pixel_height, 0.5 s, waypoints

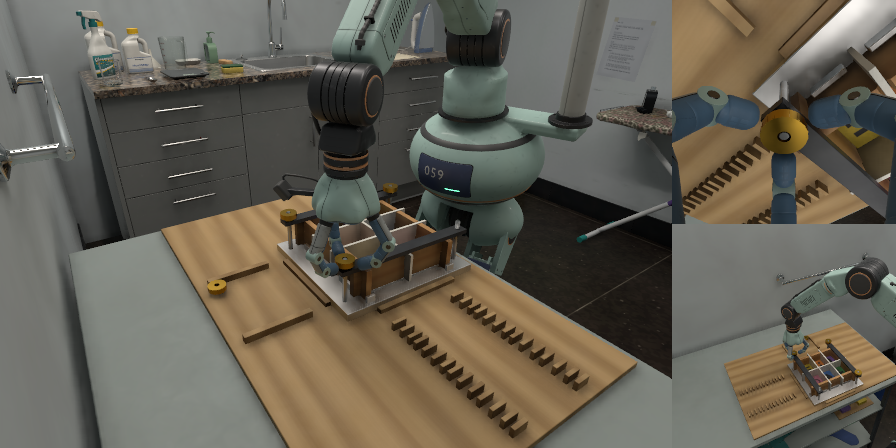R 11 357 549, 0 100 0, 68 0 74, 37, tips 0 -26 132, 23 13 133, -23 13 133. Base. Camera 446, 0 46 89, 100 1 0

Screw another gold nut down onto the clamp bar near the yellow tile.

R344265088500497500490t500505501i495498500m504498500 B500500500
